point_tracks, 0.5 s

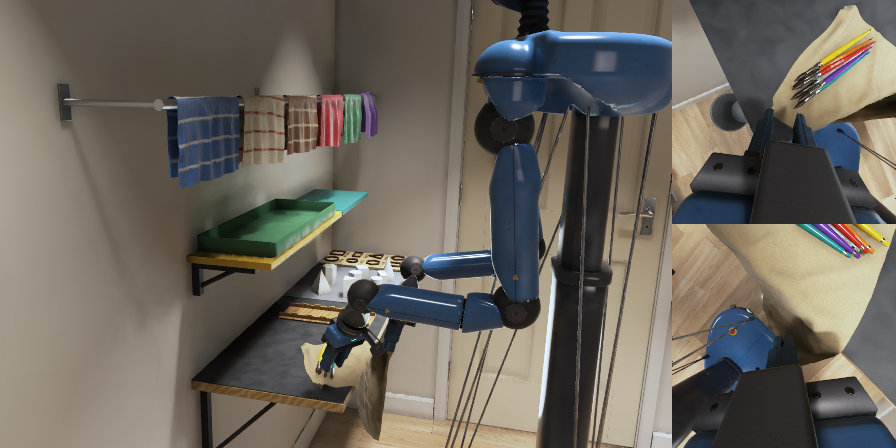R 145 336 1648, -31 95 -3, -64 -18 75, 2. L -10 333 1439, -32 78 54, 76 -13 64, 30. Base. Camera 1468, 2 -98 -22
0: (401.2, 303.6, 1.652)
1: (390.6, 346.5, 1.639)
2: (385.0, 343.9, 1.656)
10: (347.6, 327.4, 1.374)
11: (338.9, 358.7, 1.455)
12: (322.9, 364.5, 1.423)
base: (0.000, 0.000, 0.000)

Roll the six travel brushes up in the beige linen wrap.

0: (401.3, 303.6, 1.652)
1: (390.5, 346.4, 1.640)
2: (385.2, 343.9, 1.655)
10: (330.3, 331.3, 1.393)
11: (317.7, 361.5, 1.472)
12: (304.4, 368.0, 1.437)
